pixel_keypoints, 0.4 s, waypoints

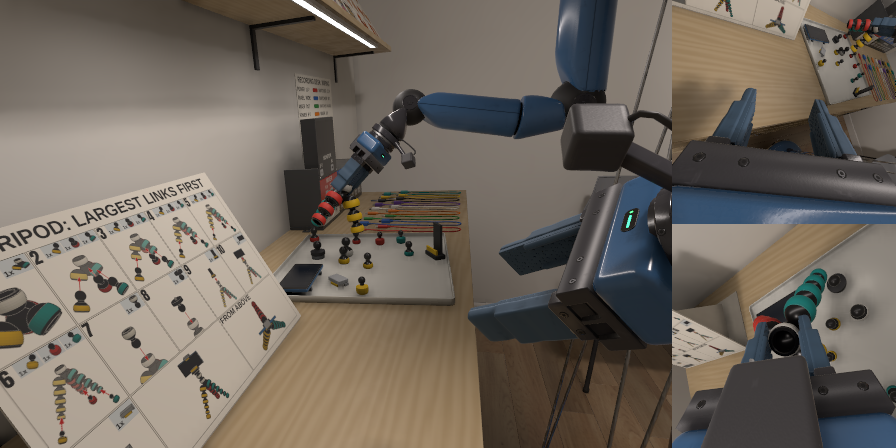R 14 -81 903, -65 75 12, 39 19 90, 33. L 134 50 320, -43 33 84, 55 -64 53, 60. Base. Camera 1167, -8 -96 -26

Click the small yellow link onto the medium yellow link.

R538403517496455542499457509 L845530499 B500500500
